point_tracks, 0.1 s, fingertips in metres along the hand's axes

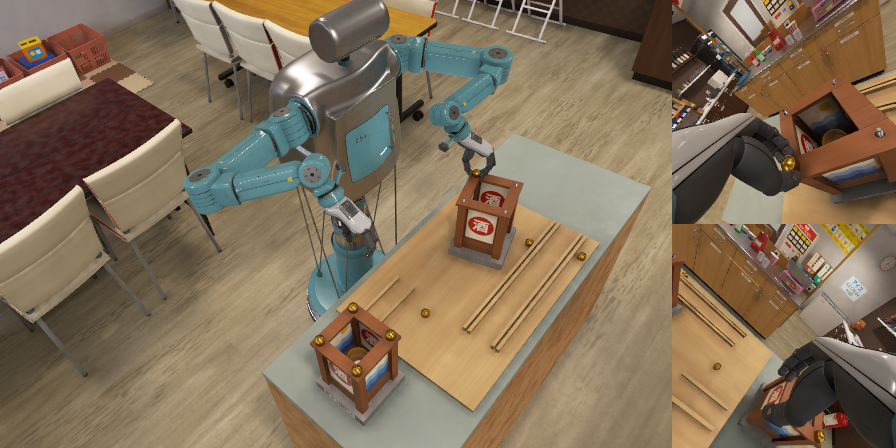R 57 49 1251, 10 68 73, 73 45 -52, 46, tips 15 16 124, 21 77 125, 4 77 125. L 424 -158 1535, 9 68 72, -98 -5 17, 21, tips 15 -29 124, 24 -64 125, 6 -65 125. Base. Camera 2101, -10 -68 -73
0: (354.6, 208.6, 1.164)
1: (348.0, 236.5, 1.268)
2: (368.2, 249.1, 1.234)
3 thumb: (0.015, 0.016, 0.124)
4 index: (0.021, 0.077, 0.125)
5 middle: (0.004, 0.077, 0.125)
10: (480.0, 138.7, 1.448)
11: (468.5, 170.4, 1.539)
12: (482.4, 170.9, 1.532)
13 thumb: (0.015, -0.029, 0.124)
14 index: (0.024, -0.064, 0.125)
15 middle: (0.006, -0.065, 0.125)
base: (0.000, 0.000, 0.000)

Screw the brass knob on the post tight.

0: (354.7, 208.2, 1.164)
1: (348.1, 236.2, 1.269)
2: (368.3, 248.9, 1.234)
10: (480.2, 138.8, 1.449)
11: (471.9, 169.6, 1.541)
12: (479.5, 171.7, 1.532)
13 thumb: (0.016, -0.041, 0.121)
14 index: (0.023, -0.060, 0.124)
15 middle: (0.006, -0.059, 0.123)
